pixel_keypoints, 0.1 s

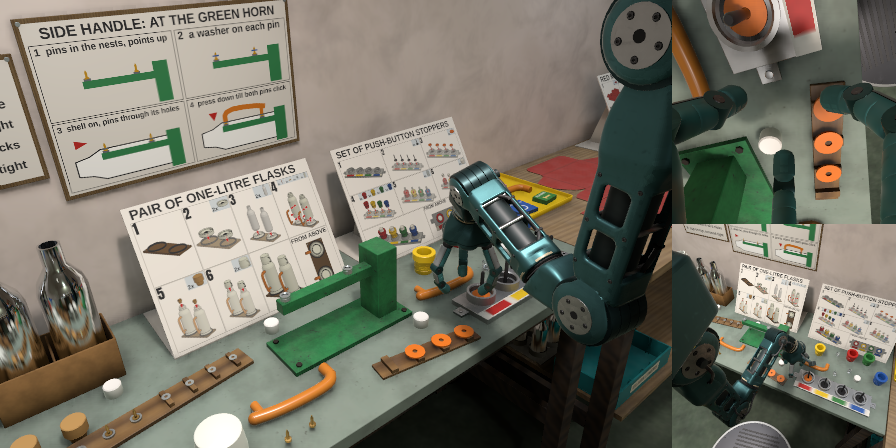R 250 112 1012, 5 89 45, -17 45 -88, 61, tips 0 -39 152, 33 19 153, -34 19 153. Base. Camera 1391, -5 -90 -44

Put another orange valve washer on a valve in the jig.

R613524474610589478613627470t500499500i500500500m499501500
